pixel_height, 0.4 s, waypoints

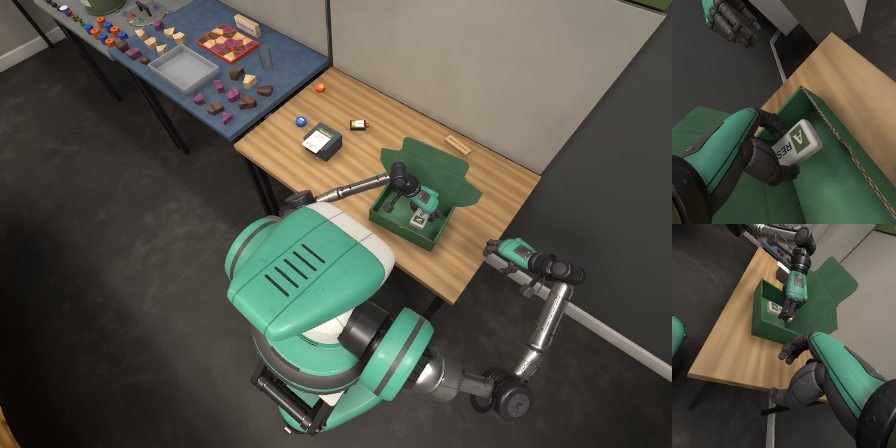R 442 973 397, -7 99 13, -55 -15 82, 47, tips 15 16 125, 23 78 125, 6 78 125, -10 40 66, -21 39 60. L 265 1039 608, 13 97 22, -85 0 53, 45, tips 15 -15 125, 24 -75 125, 6 -75 125, -10 -43 56, -22 -42 51. Base. Camera 1124, -3 88 48, 100 4 0

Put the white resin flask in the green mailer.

R494261152499499499501t500500500m500499500r500500500l500500500 L419221023499499500486t501482497i499510498m500510497r500500500l501502501 B500500500
